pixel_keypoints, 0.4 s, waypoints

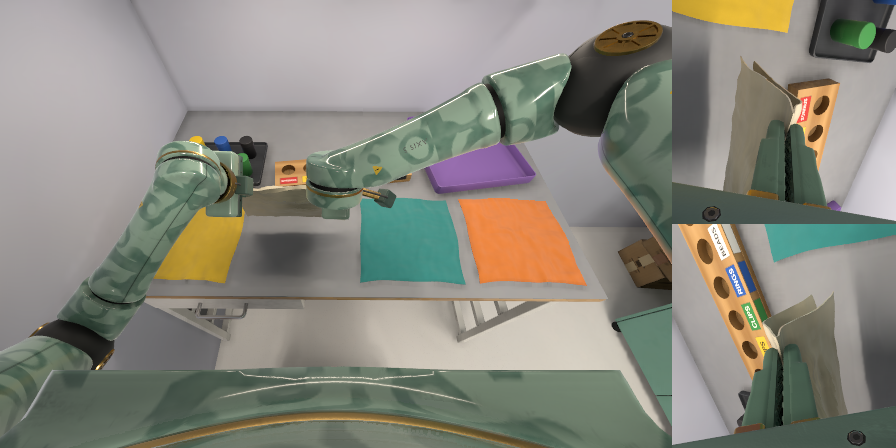R 4 -67 572, 2 -3 100, -3 100 3, 2. L -195 -72 573, 2 -3 100, 3 -100 -3, 2. Base. Head 0 57. Camera 1419, 0 -54 -84

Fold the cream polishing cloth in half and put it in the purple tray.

R500442499501441499501461500 L383439500 B500500500
